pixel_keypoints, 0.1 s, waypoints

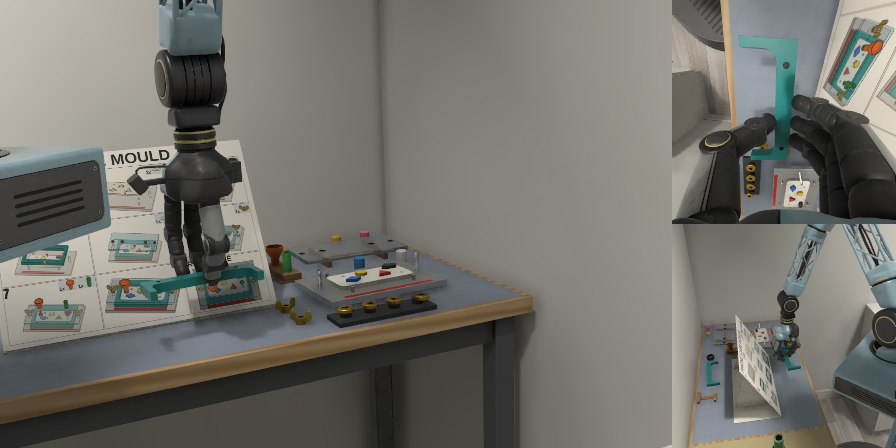R -193 63 1160, 4 97 24, -47 -19 86, 17, tips 0 -22 175, 30 18 178, 0 18 177, -30 18 178. Camera 1198, -5 -98 -21

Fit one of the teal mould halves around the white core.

R390395525398513530393509519t500518493i500491497m500493497r500492497
